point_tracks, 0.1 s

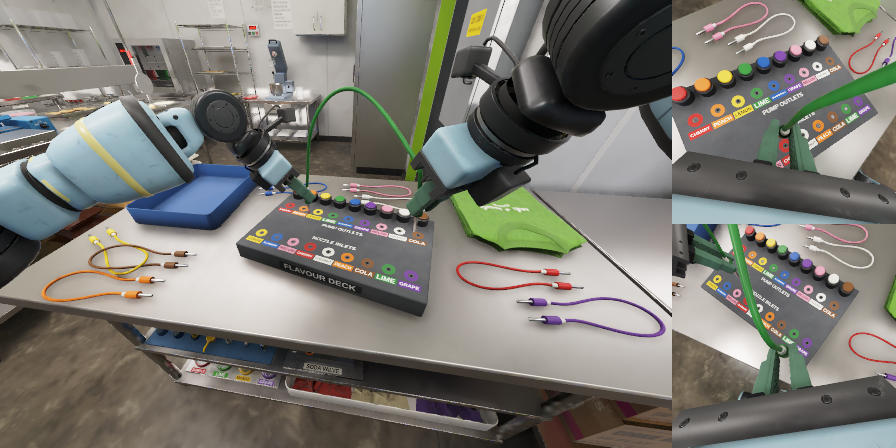R 118 -28 304, -21 40 89, 90 -28 34, 14. L -63 -65 482, 55 47 70, 46 52 -72, 14. Base. Head 0 37. Camera 1288, 0 -80 -60
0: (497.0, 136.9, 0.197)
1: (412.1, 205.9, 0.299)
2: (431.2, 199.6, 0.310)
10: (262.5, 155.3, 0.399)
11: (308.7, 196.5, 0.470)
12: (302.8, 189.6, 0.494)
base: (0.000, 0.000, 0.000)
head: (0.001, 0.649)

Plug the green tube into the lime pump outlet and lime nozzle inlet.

0: (472.9, 165.7, 0.211)
1: (405.8, 217.7, 0.318)
2: (417.7, 214.8, 0.323)
10: (274.2, 152.7, 0.441)
11: (313.4, 189.3, 0.519)
12: (310.1, 185.8, 0.533)
head: (-0.002, 0.649)
